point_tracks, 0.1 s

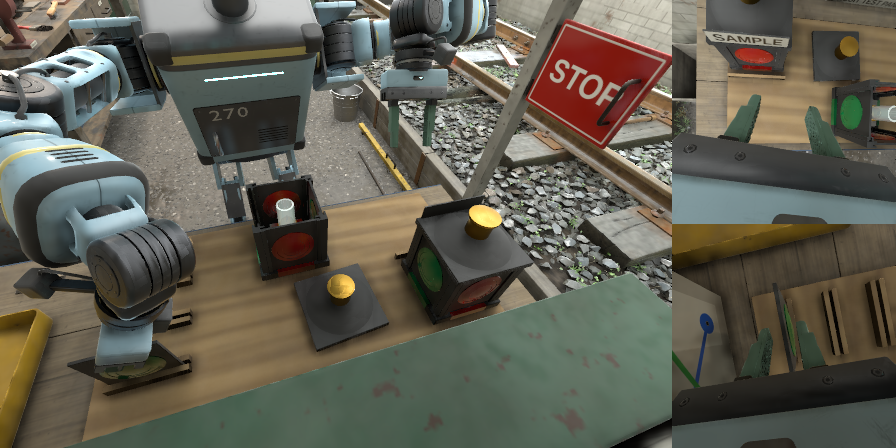R -299 172 416, -52 65 55, -29 -75 60, 30. L 144 -161 587, 3 95 30, -99 6 -11, 55. Base. Camera 578, 3 -68 -73
0: (129.9, 304.5, 0.349)
1: (114.0, 367.4, 0.401)
2: (118.9, 331.0, 0.431)
10: (412.7, 70.9, 0.551)
11: (390.9, 140.2, 0.583)
12: (428.2, 138.9, 0.591)
base: (0.000, 0.000, 0.000)

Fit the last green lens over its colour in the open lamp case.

0: (128.9, 308.7, 0.355)
1: (113.4, 369.7, 0.407)
2: (118.3, 333.6, 0.437)
10: (412.5, 70.8, 0.551)
11: (390.8, 140.1, 0.583)
12: (428.1, 138.8, 0.591)
